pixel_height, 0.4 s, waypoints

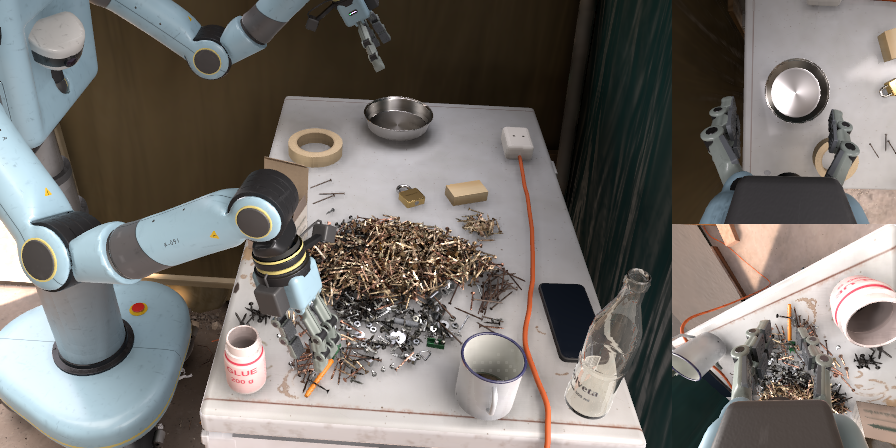R -21 679 574, 23 96 -13, -85 27 46, 33. L 106 588 1296, 51 86 -3, -7 0 -100, 104. Camera 743, 1 63 78, 100 -2 0

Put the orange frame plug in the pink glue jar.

R301399013516501528482 L381056154
